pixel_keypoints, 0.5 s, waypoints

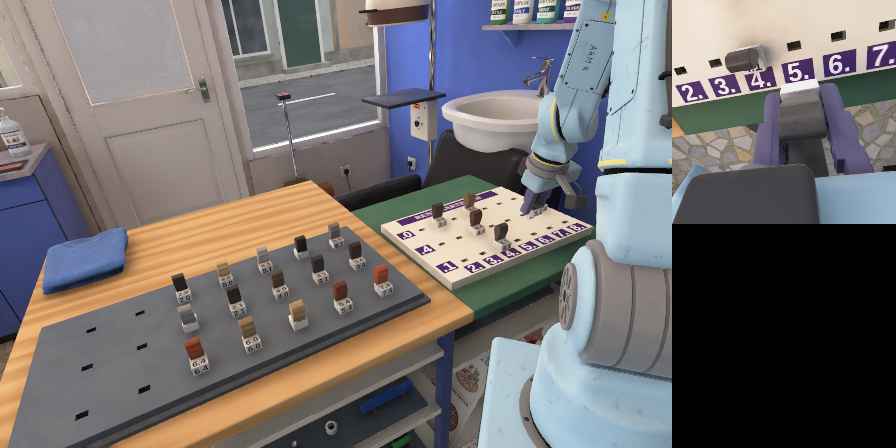R 381 -34 773, -1 74 68, 91 -28 31, 25. Base. Camera 495, -10 -87 -48

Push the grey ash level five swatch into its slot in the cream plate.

R705411528679486531688482521 B500500500
